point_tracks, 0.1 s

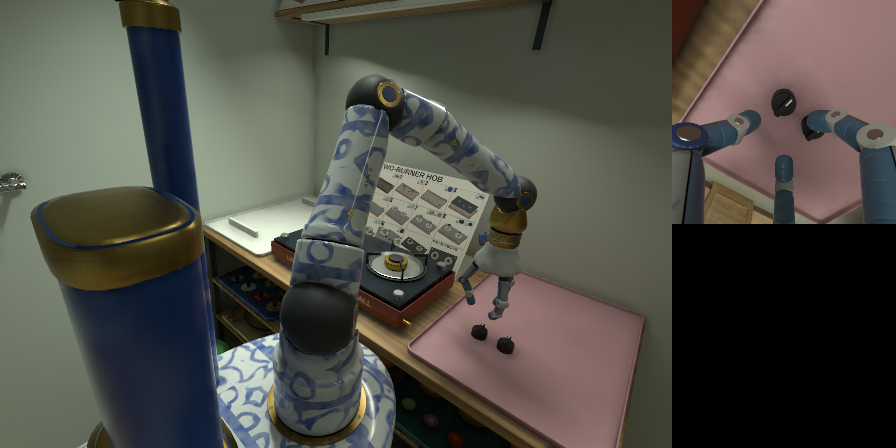R 332 176 747, -4 92 38, 84 24 -48, 48, tips 0 -32 147, 27 16 146, -28 16 147. Base. Camera 527, 4 -92 -38
0: (498.5, 254.6, 0.702)
1: (470.4, 298.0, 0.763)
2: (502.9, 308.7, 0.731)
3: (0.000, -0.032, 0.147)
4: (0.027, 0.016, 0.146)
5: (-0.028, 0.016, 0.147)
base: (0.000, 0.000, 0.000)

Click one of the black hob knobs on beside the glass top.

0: (496.7, 261.8, 0.707)
1: (469.3, 304.2, 0.769)
2: (501.7, 315.0, 0.736)
4: (0.028, 0.016, 0.146)
